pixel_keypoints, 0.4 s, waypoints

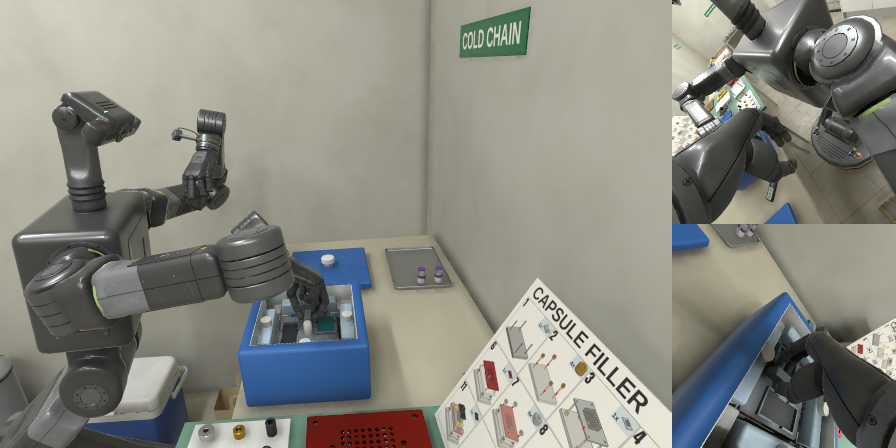R -63 202 928, 7 99 11, 100 -7 4, 15, tips 15 31 125, 24 61 125, 5 61 125, -10 43 55, -22 41 51. L -365 -57 1106, 6 93 36, 20 -36 91, 27, tips 15 -25 125, 23 -68 126, 6 -68 126, -10 -40 66, -22 -39 60. Base. Camera 628, -6 -93 -36

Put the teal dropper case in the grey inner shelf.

R466543493460622493481620494t500494500i500506500m500507500r500498506l500498505 L356402499370462502359472496t500500500i501501500m500500500r500500499l500500500 B500500500
